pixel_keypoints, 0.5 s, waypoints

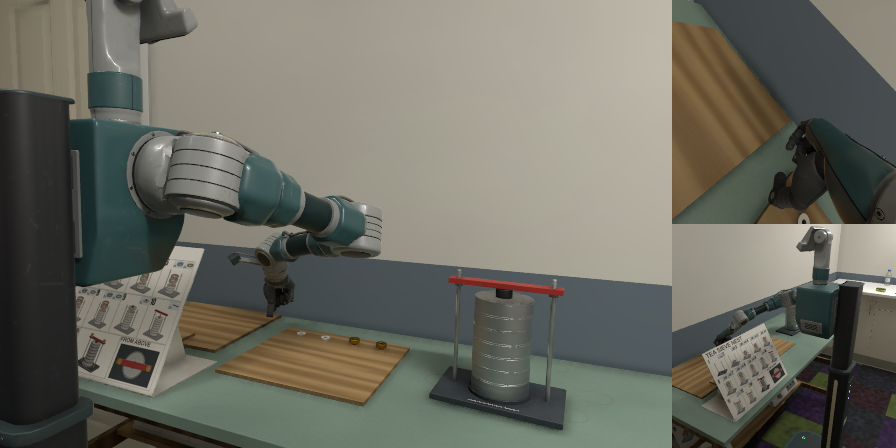R -172 248 1267, -4 99 10, 3 -10 99, 21, tips 17 21 106, 17 72 108, 6 43 74, -10 40 66, -21 40 60. Base. Camera 416, 2 -100 -10

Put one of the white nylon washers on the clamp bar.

R437570500t500500500i500500501m500500500r500500500l500500500 B487412437
